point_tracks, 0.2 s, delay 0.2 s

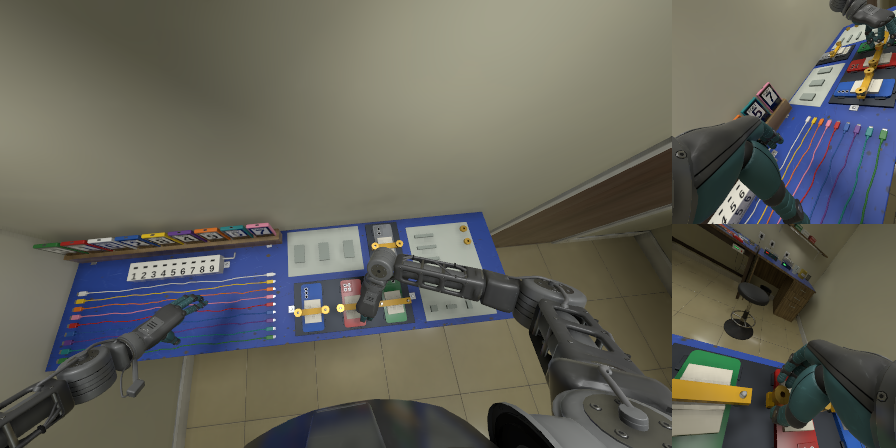R 109 278 767, 0 37 93, -31 88 -35, 34, tips 15 22 124, 24 71 125, 7 71 125, -10 40 66. L -423 283 650, 0 37 93, -44 84 -33, 96, tips 15 12 123, 21 -106 124, 4 -106 125, -13 -107 122. Base. Head -9 69. Camera 864, 0 -36 -93
0: (372.5, 303.0, 0.655)
1: (369.0, 296.4, 0.776)
2: (364.9, 312.3, 0.757)
3: (0.015, 0.022, 0.124)
4: (0.024, 0.071, 0.125)
5: (0.007, 0.071, 0.125)
6: (-0.010, 0.040, 0.066)
10: (158.7, 322.3, 0.539)
11: (175.8, 340.6, 0.631)
12: (201.8, 301.4, 0.669)
13: (0.015, 0.012, 0.123)
14: (0.021, -0.106, 0.124)
15: (0.004, -0.106, 0.125)
16: (-0.013, -0.107, 0.122)
base: (0.000, 0.000, 0.000)
head: (-0.151, 1.199)

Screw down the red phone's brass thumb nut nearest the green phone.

0: (374.2, 311.0, 0.649)
1: (370.1, 304.2, 0.768)
2: (366.5, 318.1, 0.752)
3: (0.015, 0.023, 0.124)
4: (0.024, 0.072, 0.125)
5: (0.007, 0.072, 0.125)
10: (158.6, 322.4, 0.538)
11: (175.6, 340.7, 0.631)
12: (201.7, 301.5, 0.669)
head: (-0.153, 1.199)
